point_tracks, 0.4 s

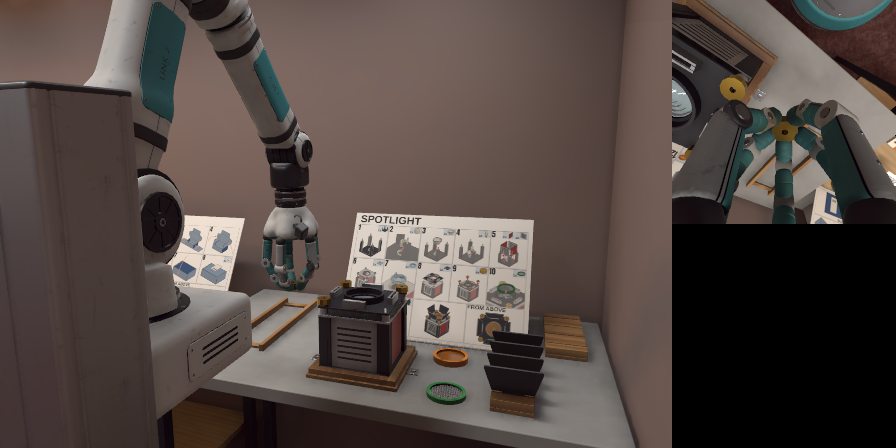R -83 112 1008, 2 98 18, -78 -10 62, 20, tips 0 -17 146, 17 -6 146, 10 15 145, -10 14 146, -16 -5 146. Base. Camera 1262, -1 -99 -17
0: (290.3, 219.6, 0.987)
1: (299.9, 282.3, 0.996)
2: (284.9, 278.9, 1.021)
3: (0.000, -0.017, 0.146)
4: (0.017, -0.006, 0.146)
5: (0.010, 0.015, 0.145)
6: (-0.010, 0.014, 0.146)
7: (-0.016, -0.005, 0.146)
base: (0.000, 0.000, 0.000)

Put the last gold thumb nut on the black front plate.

0: (328.8, 205.4, 0.939)
1: (336.9, 269.9, 0.959)
2: (323.2, 270.1, 0.959)
3: (0.000, -0.004, 0.139)
4: (-0.001, 0.001, 0.134)
5: (0.000, -0.001, 0.135)
6: (0.001, -0.002, 0.135)
7: (0.003, 0.000, 0.133)
